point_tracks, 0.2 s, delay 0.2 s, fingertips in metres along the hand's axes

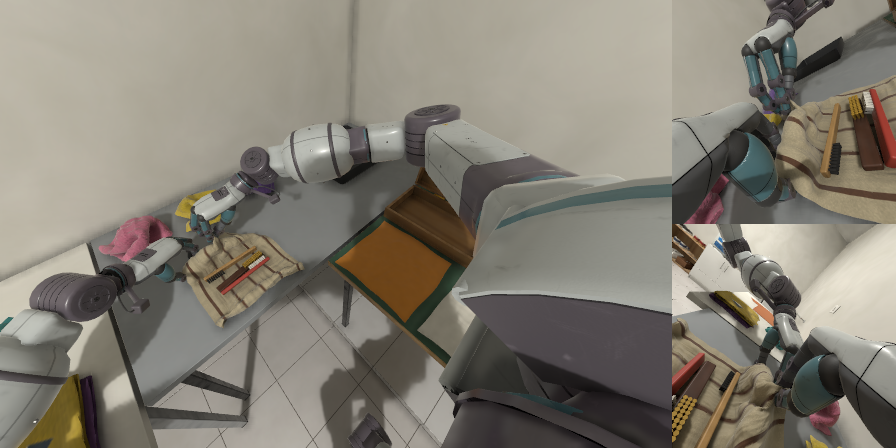R -366 33 654, -42 71 56, -66 18 -73, 0, tips 21 47 154, 30 63 155, 6 60 154. L -428 120 660, 5 40 92, -17 91 -38, 33, tips 21 -30 153, 30 -83 155, 6 -84 155. Base. Head -45 48. Camera 1407, 0 -67 -74
0: (214.6, 202.9, 0.587)
1: (213.3, 233.5, 0.662)
2: (206.0, 235.0, 0.647)
3 thumb: (0.021, 0.047, 0.154)
4 index: (0.030, 0.063, 0.155)
5 middle: (0.006, 0.060, 0.154)
10: (158.1, 252.4, 0.550)
11: (185.8, 272.6, 0.650)
12: (193.4, 255.0, 0.670)
13 thumb: (0.021, -0.030, 0.153)
14 index: (0.030, -0.083, 0.155)
15 middle: (0.006, -0.084, 0.155)
base: (0.000, 0.000, 0.000)
head: (-0.784, 0.839)

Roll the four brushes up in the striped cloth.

0: (214.6, 202.8, 0.587)
1: (213.3, 233.5, 0.661)
2: (206.0, 235.0, 0.647)
3 thumb: (0.024, 0.069, 0.146)
4 index: (0.029, 0.048, 0.149)
5 middle: (0.007, 0.054, 0.151)
10: (158.1, 252.4, 0.550)
11: (186.8, 270.3, 0.653)
12: (192.4, 257.2, 0.668)
13 thumb: (0.021, -0.037, 0.153)
14 index: (0.030, -0.075, 0.155)
15 middle: (0.006, -0.075, 0.155)
